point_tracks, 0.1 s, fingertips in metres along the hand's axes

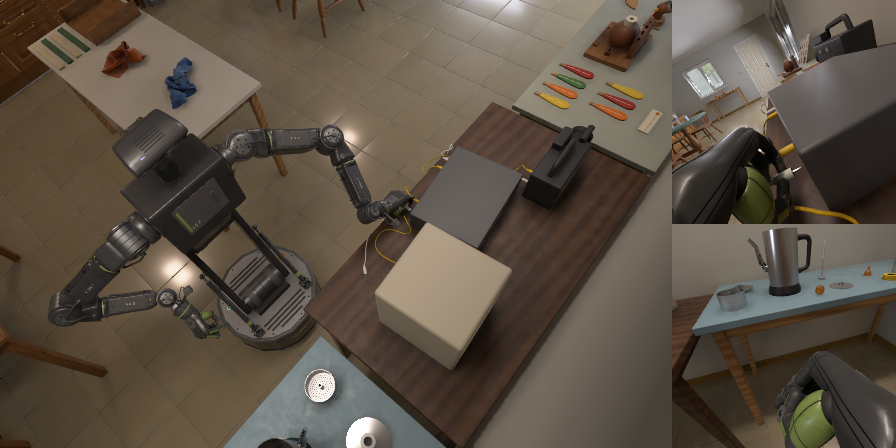R -395 362 1546, 73 16 66, 26 83 -49, 0, tips 21 44 80, 17 48 124, 6 44 75, -10 41 66, -22 39 60. L 280 -57 1678, 51 31 80, -53 85 1, 0, tips 16 -37 105, 19 -57 108, 7 -45 62, -10 -43 56, -22 -42 51. Base. Camera 1501, -14 -48 -87
0: (192.0, 324.5, 1.467)
1: (223.7, 322.1, 1.551)
2: (224.4, 327.4, 1.541)
3 thumb: (0.021, 0.044, 0.080)
4 index: (0.017, 0.048, 0.124)
5 middle: (0.006, 0.044, 0.075)
6 ring: (-0.010, 0.041, 0.066)
7 little: (-0.022, 0.039, 0.060)
10: (395.1, 196.9, 1.582)
11: (406.1, 210.3, 1.678)
12: (408.9, 205.9, 1.678)
13 thumb: (0.016, -0.037, 0.105)
14 index: (0.019, -0.057, 0.108)
15 middle: (0.007, -0.045, 0.062)
16 ring: (-0.010, -0.043, 0.056)
17 little: (-0.022, -0.042, 0.051)
base: (0.000, 0.000, 0.000)

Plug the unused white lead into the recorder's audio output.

0: (194.6, 327.4, 1.448)
1: (226.2, 324.3, 1.534)
2: (227.2, 329.6, 1.524)
7 little: (-0.022, 0.038, 0.061)
10: (390.4, 194.2, 1.583)
11: (403.1, 208.0, 1.676)
12: (405.8, 203.5, 1.675)
13 thumb: (0.021, -0.062, 0.086)
14 index: (0.025, -0.031, 0.087)
15 middle: (0.007, -0.045, 0.063)
16 ring: (-0.010, -0.044, 0.056)
